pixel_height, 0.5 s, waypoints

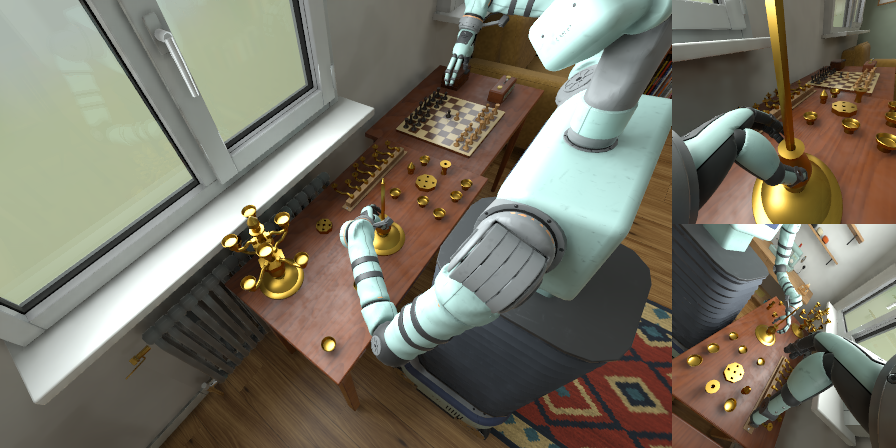R 316 537 965, 0 100 0, -64 0 -77, 81, tips 13 -10 103, 18 89 104, 3 90 105. L 56 808 634, 57 77 27, 35 6 -94, 47, tips 12 -9 104, 20 -69 105, 6 -69 105. Base. Camera 909, -9 79 61, 99 11 0

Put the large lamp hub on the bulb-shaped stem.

R457074371t500500500i500500500m500500500 L375215129500500500501t500501500i500500500m500500500 B500500500
